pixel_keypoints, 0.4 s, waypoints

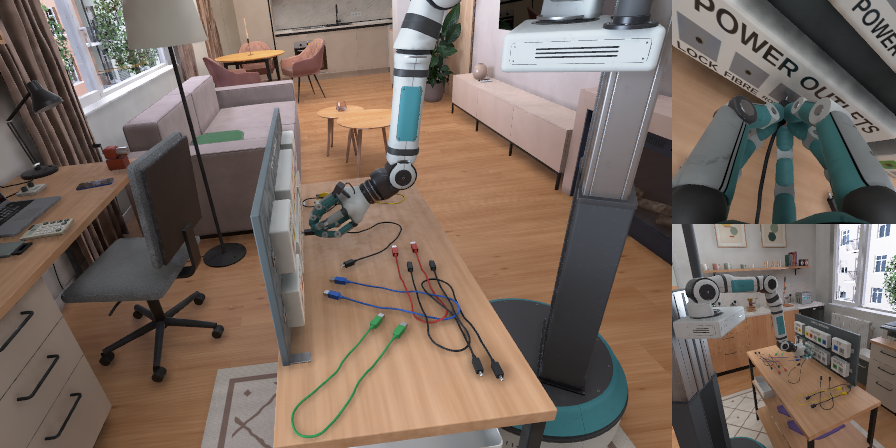R -50 5 1055, -83 52 21, 10 -25 96, 10, tips 0 -12 145, 11 -4 145, 7 10 145, -8 12 145, -15 -5 146. Base. Camera 1410, -9 -87 -48

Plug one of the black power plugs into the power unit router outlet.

R517468502477502502478500493t500500499i499501499m499499499r501497499l504501498 B500500500
